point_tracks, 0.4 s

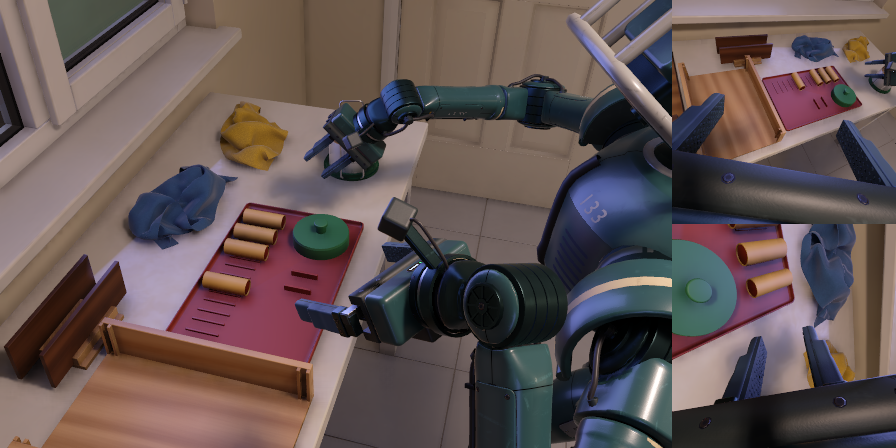R -32 -114 1301, -69 46 56, -68 -66 -30, 37. L 17 57 699, -57 -2 82, 74 -45 50, 110. Base. Camera 1669, 0 -78 -62
0: (363.8, 128.3, 1.234)
1: (328.6, 172.6, 1.309)
2: (307.8, 151.8, 1.292)
10: (433.7, 291.3, 0.601)
11: (396.4, 249.2, 0.732)
12: (303.1, 312.3, 0.667)
base: (0.000, 0.000, 0.000)

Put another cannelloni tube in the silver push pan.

0: (340.0, 165.5, 1.175)
1: (307.2, 201.7, 1.266)
2: (284.2, 198.7, 1.225)
10: (433.5, 291.5, 0.601)
11: (396.3, 249.3, 0.732)
12: (303.0, 312.4, 0.667)
